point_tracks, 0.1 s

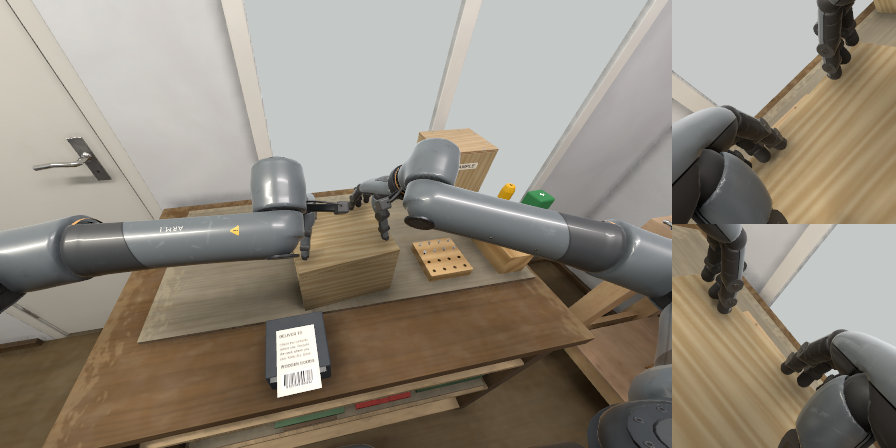R 78 -13 579, -2 69 72, -52 -62 58, 96, tips 17 -12 122, 29 105 123, 6 106 124, -18 106 121. L -65 20 549, 0 73 68, 2 68 -73, 96, tips 17 13 122, 29 -106 123, 6 -107 124, -18 -107 121. Base. Head -8 43. Camera 574, 0 -73 -68
0: (375.4, 174.8, 0.493)
1: (383.9, 233.4, 0.545)
2: (354.3, 203.1, 0.613)
3: (0.017, -0.012, 0.122)
4: (0.029, 0.105, 0.123)
5: (0.006, 0.106, 0.124)
6: (-0.018, 0.106, 0.121)
10: (300.9, 187.2, 0.467)
11: (304.1, 252.0, 0.507)
12: (307.5, 214.9, 0.592)
13: (0.017, 0.013, 0.122)
14: (0.029, -0.106, 0.123)
15: (0.006, -0.107, 0.124)
16: (-0.018, -0.107, 0.121)
base: (0.000, 0.000, 0.000)
head: (-0.137, 0.749)

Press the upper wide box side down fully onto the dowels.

0: (375.3, 174.9, 0.493)
1: (383.8, 233.5, 0.545)
2: (354.2, 203.2, 0.613)
3: (0.017, -0.011, 0.122)
6: (-0.018, 0.105, 0.121)
10: (300.9, 187.2, 0.468)
11: (304.2, 252.0, 0.507)
12: (307.5, 215.0, 0.592)
13: (0.017, 0.012, 0.122)
14: (0.029, -0.106, 0.124)
15: (0.006, -0.106, 0.125)
